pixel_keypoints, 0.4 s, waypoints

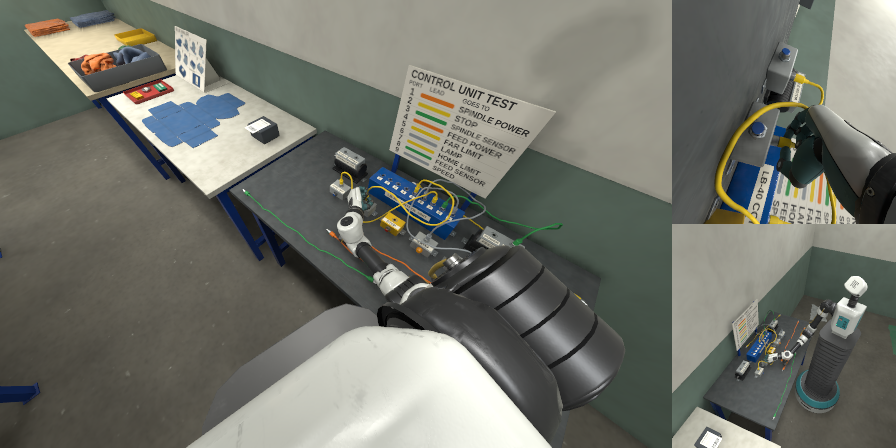R 134 -110 890, 77 -29 57, -55 -75 37, 1, tips 15 37 105, 18 61 107, 6 45 63, -10 43 56, -22 42 50. Base. Head -33 55. Camera 731, 0 -57 -82

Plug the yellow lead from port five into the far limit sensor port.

R511473512533463514532461510t506521486i505478486m500500500r500500500l500500500 B500500500
